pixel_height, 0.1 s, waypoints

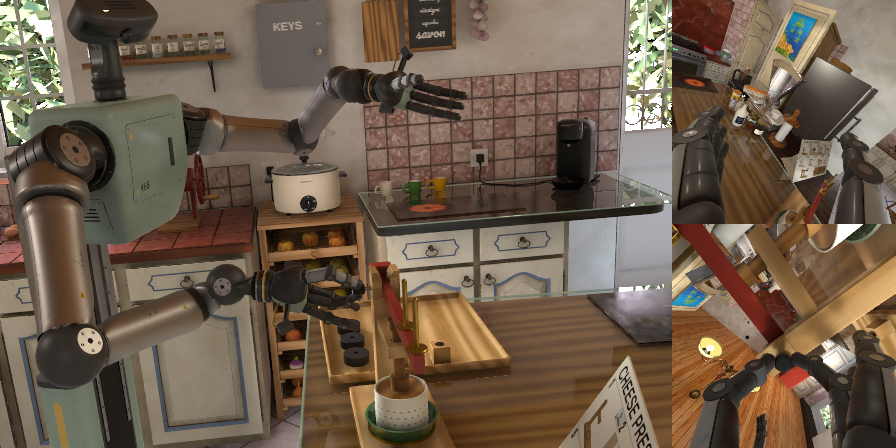R 1 438 1167, 99 9 -7, -4 85 53, 16, tips 0 -19 145, 23 82 144, 0 15 146, -23 83 143. L 195 110 1375, 70 7 -71, -62 -44 -65, 126, tips 0 76 145, 23 -74 147, 0 -74 147, -23 -74 147. Base. Camera 675, -2 26 97, 100 7 0

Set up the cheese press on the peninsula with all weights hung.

R356289237500500500485t500512496i500500500m500482492r500505496 L437092565500500500500 B500499500
